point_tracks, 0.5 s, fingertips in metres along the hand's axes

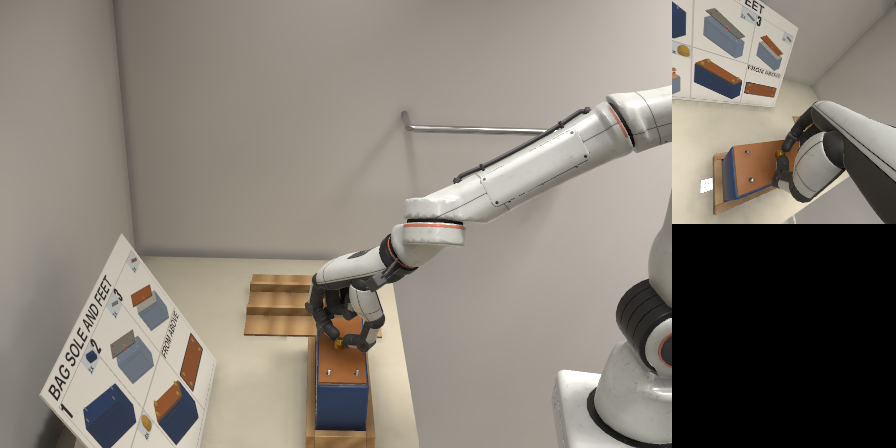R 10 193 1248, -5 89 44, -77 -31 55, 1, tips 25 50 155, 26 82 156, 9 64 89, -14 61 80, -31 59 72. Base. Camera 862, 4 -89 -45
0: (345.1, 278.2, 1.194)
1: (346.4, 344.4, 1.242)
2: (336.3, 339.3, 1.254)
3 thumb: (0.025, 0.050, 0.155)
4 index: (0.026, 0.082, 0.156)
5 middle: (0.009, 0.064, 0.089)
6 ring: (-0.014, 0.061, 0.080)
7 little: (-0.031, 0.059, 0.072)
base: (0.000, 0.000, 0.000)

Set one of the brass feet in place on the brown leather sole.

0: (344.8, 284.0, 1.199)
1: (345.7, 349.5, 1.248)
2: (336.1, 344.5, 1.259)
3 thumb: (0.026, 0.055, 0.154)
4 index: (0.027, 0.079, 0.155)
6 ring: (-0.014, 0.062, 0.079)
7 little: (-0.030, 0.059, 0.072)
